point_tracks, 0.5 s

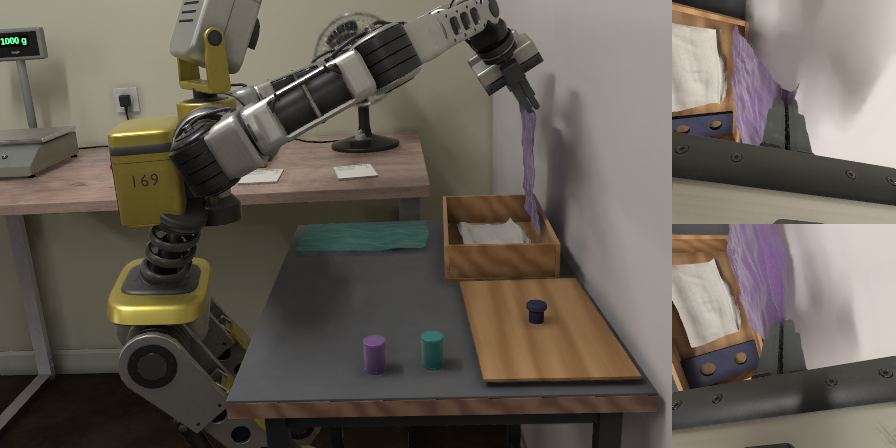R 362 -223 1304, 58 66 49, 81 -51 -27, 2. L 381 -267 1445, 57 81 17, 81 -51 -28, 2. Base. Camera 491, -7 -95 -29
0: (499.8, 53.2, 1.246)
1: (524.3, 106.4, 1.307)
2: (534.9, 99.7, 1.301)
10: (489.2, 43.9, 1.424)
11: (524.7, 90.4, 1.442)
12: (515.3, 96.4, 1.448)
base: (0.000, 0.000, 0.000)

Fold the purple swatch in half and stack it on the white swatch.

0: (499.8, 53.4, 1.246)
1: (523.7, 106.9, 1.308)
2: (535.5, 99.5, 1.301)
10: (488.8, 44.8, 1.424)
11: (524.2, 91.3, 1.442)
12: (515.1, 97.1, 1.448)
